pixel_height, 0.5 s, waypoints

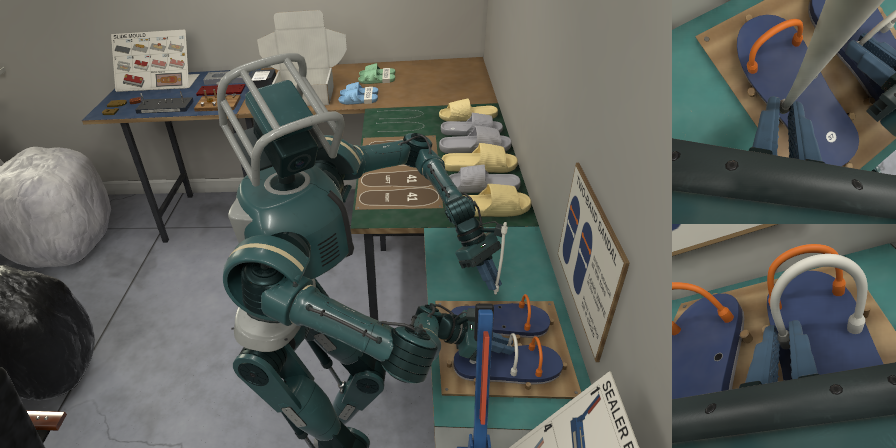R 318 1045 867, 91 40 -9, -10 1 -99, 12. L 317 988 1026, 37 81 -46, -78 -1 -63, 11. Base. Camera 1088, -5 60 80, 100 9 0

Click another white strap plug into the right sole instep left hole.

R507344050500500503488 L493282100500500500489 B500500500
